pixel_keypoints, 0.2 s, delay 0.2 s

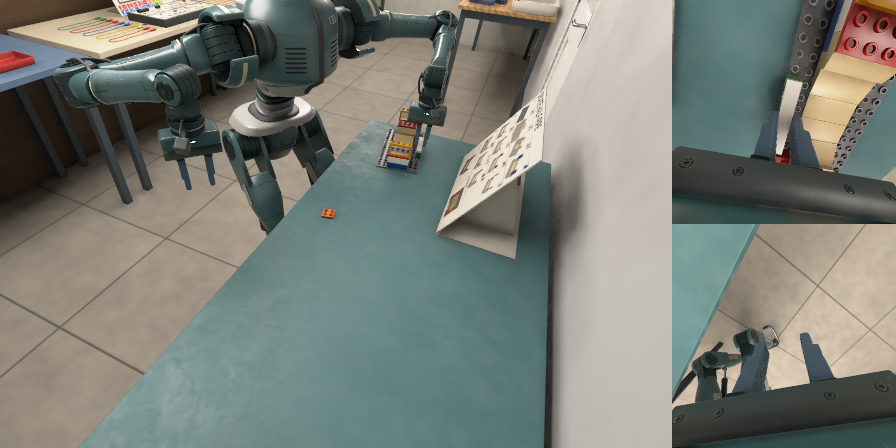R -295 -93 813, -5 75 66, -91 24 -34, 38. L 275 -267 1216, -5 75 66, -96 -21 16, 15. Base. Camera 632, 5 -75 -66

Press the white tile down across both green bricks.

R352359500 L590330507579380506586383507 B500500500
